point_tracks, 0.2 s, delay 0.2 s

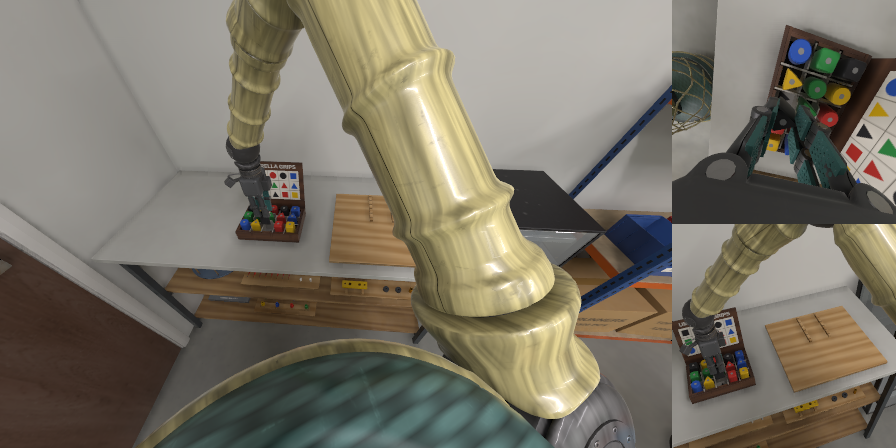R -255 -52 784, 0 70 72, 7 -72 69, 24. Base. Head -24 46. Camera 662, 0 -70 -72
0: (253.0, 179.5, 0.697)
1: (260.1, 212.5, 0.768)
2: (263.8, 204.1, 0.799)
base: (0.000, 0.000, 0.000)
head: (-0.418, 0.799)

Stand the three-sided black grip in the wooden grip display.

0: (254.4, 183.7, 0.709)
1: (261.5, 215.2, 0.782)
2: (264.7, 207.9, 0.809)
